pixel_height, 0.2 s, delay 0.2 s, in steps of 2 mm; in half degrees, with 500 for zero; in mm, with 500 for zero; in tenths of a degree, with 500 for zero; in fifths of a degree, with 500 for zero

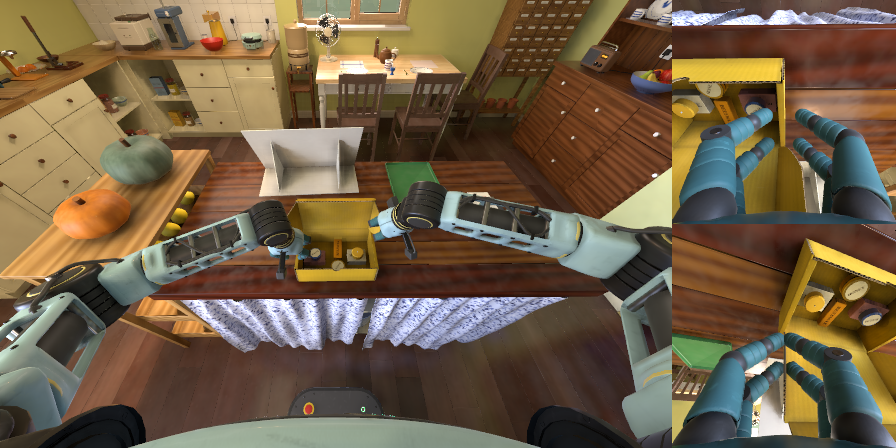R 129 480 383, -13 88 46, -95 2 -31, 0, tips 18 -6 131, 19 7 130, -19 9 131, -19 -7 131. L -119 526 345, 1 94 35, -100 1 1, 23, tips 18 19 131, 19 -20 131, -19 -19 131, -19 18 131. Base. Head 0 50. Camera 1546, 0 77 64, 100 0 0

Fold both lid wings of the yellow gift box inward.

R383228533500494499501t500501499i500496498m500497499r500505498 L272227553506537495502t500501500i500499500m500500500r500501500 B500500500
